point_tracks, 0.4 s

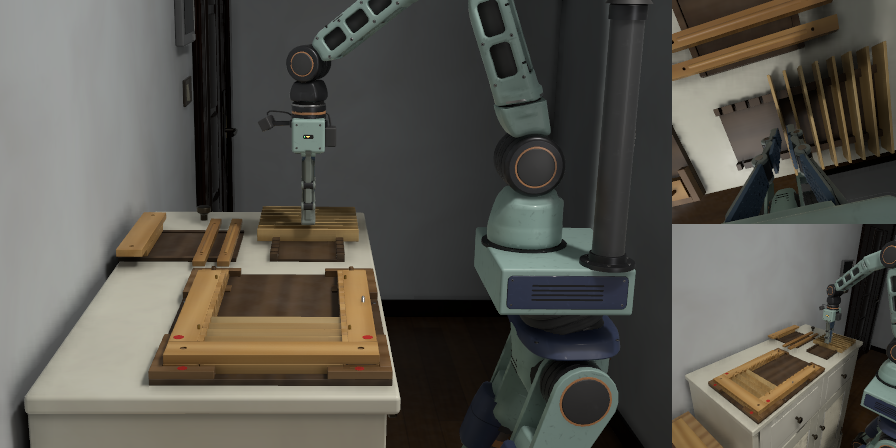R -52 -21 1790, -1 97 25, -2 -25 97, 13. Base. Camera 480, 1 -97 -25
0: (307.6, 148.9, 1.760)
1: (307.2, 213.7, 1.774)
2: (307.4, 209.6, 1.806)
base: (0.000, 0.000, 0.000)

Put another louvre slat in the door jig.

0: (307.3, 154.8, 1.763)
1: (307.0, 219.5, 1.776)
2: (307.2, 215.3, 1.808)
